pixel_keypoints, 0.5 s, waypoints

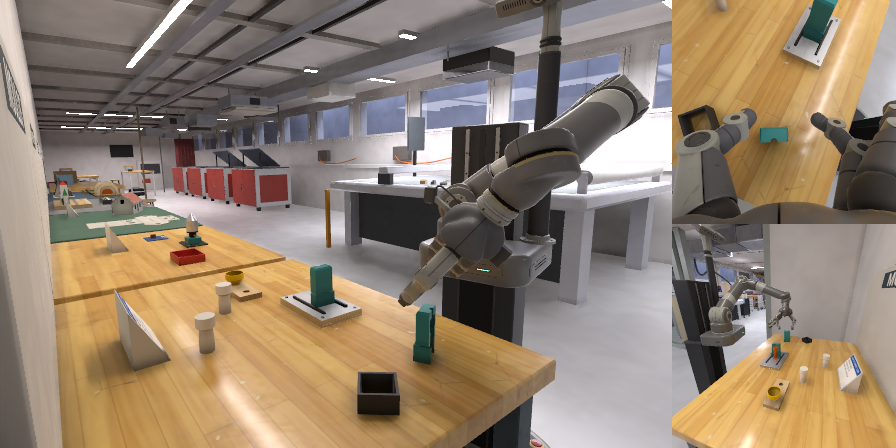R 149 108 688, -52 71 48, 51 -20 84, 75, tips 0 -50 176, 30 124 157, 0 48 178, -30 123 159. Base. Camera 350, -2 -99 -17

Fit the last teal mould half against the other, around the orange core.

R652529463594617452607586468t500500500i500500500m500500500r500502498 B500500500
